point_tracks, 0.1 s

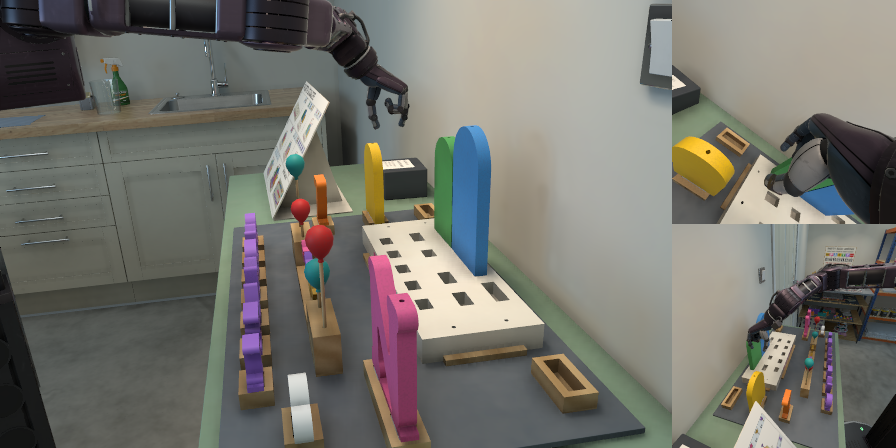R 102 -195 1095, 5 90 44, 99 -11 10, 22, tips 13 15 104, 13 63 106, 5 36 62, -9 34 55, -18 32 50. Base. Camera 463, -6 -93 -36
0: (387.4, 56.9, 1.042)
1: (377.5, 122.1, 1.093)
2: (398.9, 120.1, 1.097)
3: (0.013, 0.015, 0.104)
4: (0.013, 0.063, 0.106)
5: (0.005, 0.036, 0.062)
6: (-0.009, 0.034, 0.055)
7: (-0.018, 0.032, 0.050)
base: (0.000, 0.000, 0.000)

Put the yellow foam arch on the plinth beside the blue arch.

0: (375.6, 62.7, 1.095)
1: (366.1, 124.6, 1.145)
2: (386.7, 122.8, 1.150)
4: (0.013, 0.062, 0.105)
